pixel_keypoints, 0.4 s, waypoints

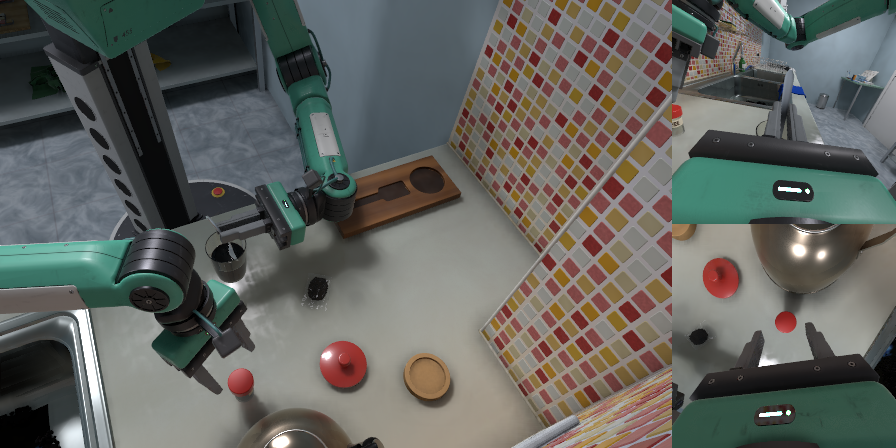R -150 197 649, 23 70 68, -53 67 -52, 62. L -182 13 756, -87 30 -39, -47 -74 49, 10. Base. Camera 755, 7 -58 -81

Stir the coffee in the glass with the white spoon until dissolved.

R356636499 L446489488376513486382530489 B500500501
